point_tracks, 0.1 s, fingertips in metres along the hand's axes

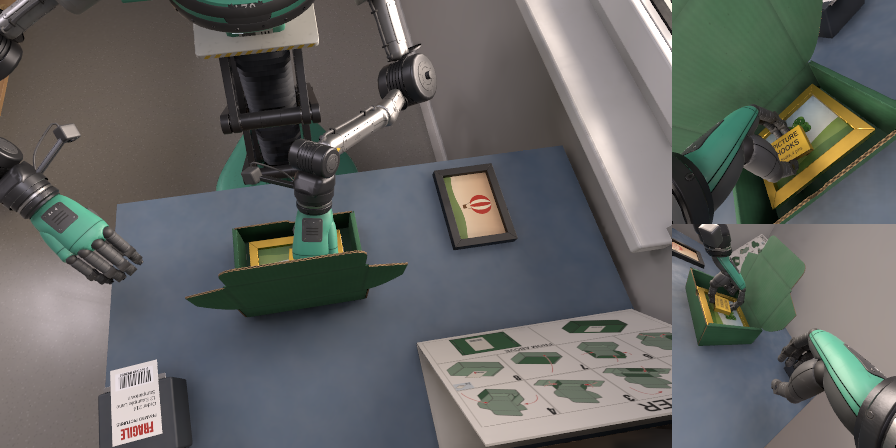R -346 53 691, 27 56 78, 76 38 -53, 29, tips 15 25 124, 21 69 125, 4 69 125, -12 70 121, -28 72 109. L -54 69 795, -1 39 92, 2 -92 39, 41, tips 15 -18 124, 24 -74 126, 6 -74 126, -10 -42 56, -22 -42 51. Base. Camera 1626, 0 -40 -92
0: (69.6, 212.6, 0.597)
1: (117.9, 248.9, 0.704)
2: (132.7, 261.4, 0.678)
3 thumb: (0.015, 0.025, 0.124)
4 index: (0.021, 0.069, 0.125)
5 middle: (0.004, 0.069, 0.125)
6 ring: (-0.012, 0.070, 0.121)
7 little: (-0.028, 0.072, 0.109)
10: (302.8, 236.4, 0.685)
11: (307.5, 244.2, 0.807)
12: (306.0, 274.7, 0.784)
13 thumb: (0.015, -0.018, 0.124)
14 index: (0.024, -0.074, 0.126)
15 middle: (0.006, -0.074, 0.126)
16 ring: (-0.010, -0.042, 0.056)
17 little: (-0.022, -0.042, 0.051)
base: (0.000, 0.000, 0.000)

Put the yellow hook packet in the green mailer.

0: (69.4, 212.6, 0.597)
1: (117.8, 248.9, 0.704)
2: (132.5, 261.3, 0.678)
3 thumb: (0.015, 0.025, 0.125)
4 index: (0.021, 0.069, 0.126)
7 little: (-0.028, 0.071, 0.109)
10: (303.4, 236.7, 0.686)
11: (307.9, 244.1, 0.809)
12: (306.4, 275.5, 0.784)
13 thumb: (0.015, -0.017, 0.124)
14 index: (0.024, -0.076, 0.126)
15 middle: (0.007, -0.074, 0.125)
